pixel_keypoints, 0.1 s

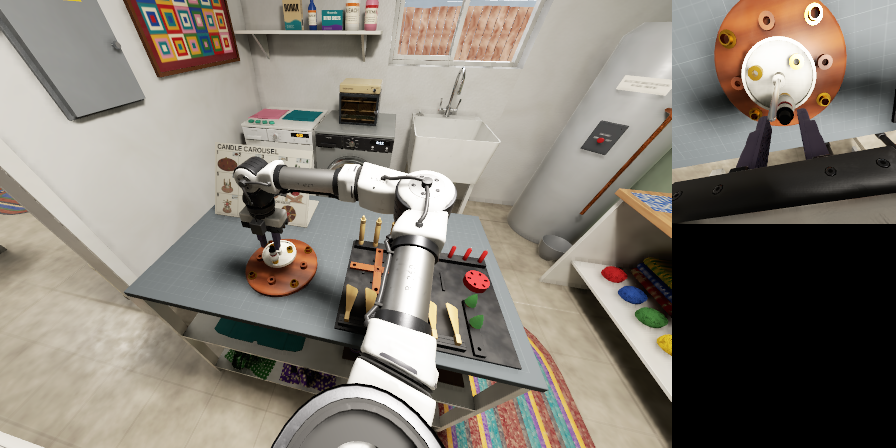R -190 58 650, -2 75 66, 98 16 -15, 32. Base. Camera 1441, 0 -75 -66

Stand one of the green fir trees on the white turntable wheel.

R426472462426522466443526464
